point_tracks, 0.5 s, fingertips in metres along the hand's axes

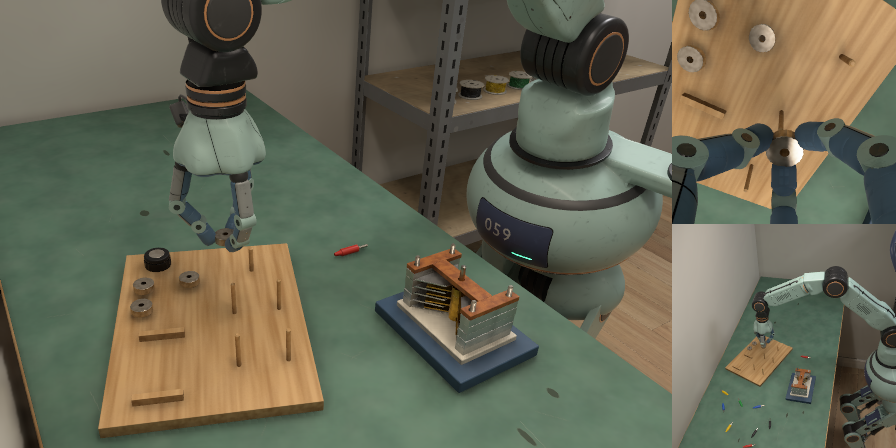R -127 10 711, -4 86 51, 99 -4 14, 18, tips 0 -17 146, 16 8 146, -15 8 146. Base. Camera 497, 3 -86 -52
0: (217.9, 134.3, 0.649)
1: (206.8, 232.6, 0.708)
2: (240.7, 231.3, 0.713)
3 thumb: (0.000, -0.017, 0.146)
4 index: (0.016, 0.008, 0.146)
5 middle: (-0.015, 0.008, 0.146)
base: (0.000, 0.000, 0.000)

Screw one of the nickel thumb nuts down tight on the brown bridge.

0: (349.4, 125.1, 0.643)
1: (336.0, 226.6, 0.700)
2: (353.3, 221.5, 0.711)
3 thumb: (0.000, -0.005, 0.141)
4 index: (0.000, 0.000, 0.138)
5 middle: (0.001, -0.001, 0.137)
